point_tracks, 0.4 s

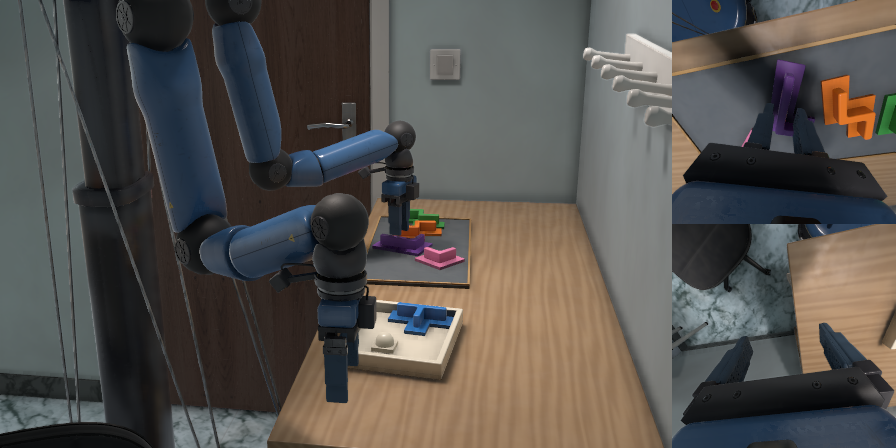R 10 209 1124, 2 95 31, 16 -31 94, 94. L 153 9 1953, 2 95 31, 51 -28 81, 30. Base. Camera 682, -2 -95 -31
0: (340.3, 293.7, 1.087)
1: (335.5, 394.1, 1.070)
2: (347.9, 354.5, 1.177)
10: (398.4, 178.6, 1.915)
11: (402.8, 223.7, 1.973)
12: (393.6, 229.5, 1.932)
base: (0.000, 0.000, 0.000)

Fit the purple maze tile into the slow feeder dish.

0: (340.4, 293.8, 1.087)
1: (335.6, 394.2, 1.070)
2: (348.0, 354.6, 1.177)
10: (398.2, 189.7, 1.923)
11: (402.4, 234.3, 1.981)
12: (393.2, 240.3, 1.941)
